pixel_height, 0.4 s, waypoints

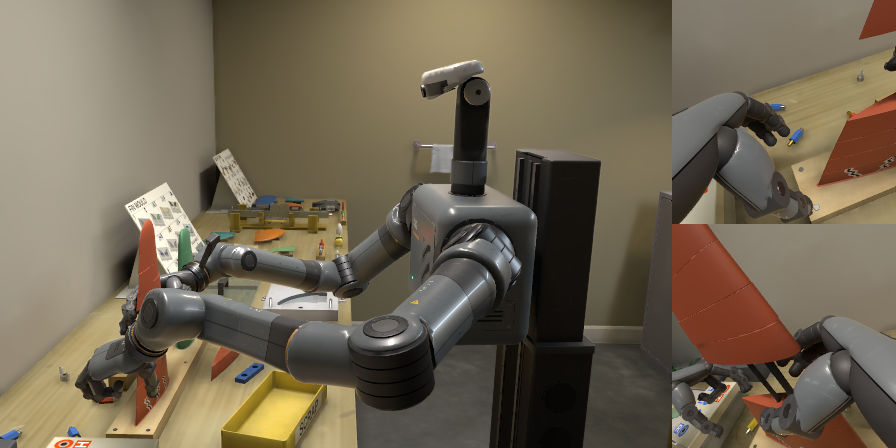R -336 433 1138, 7 40 -91, -100 -3 -9, 49, tips 17 14 123, 27 80 124, 6 79 124, -17 101 121. L -339 497 974, -1 91 42, 100 0 1, 69, tips 17 -4 124, 27 -90 125, 6 -90 124, -13 -40 67. Base. Camera 610, 0 21 98, 100 -2 0

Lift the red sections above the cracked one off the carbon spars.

R153360090501503500499t500499500i500499500m500500500r500492500 L124389112500500500501t500500500i500500500m500500500r500500500 B500500500
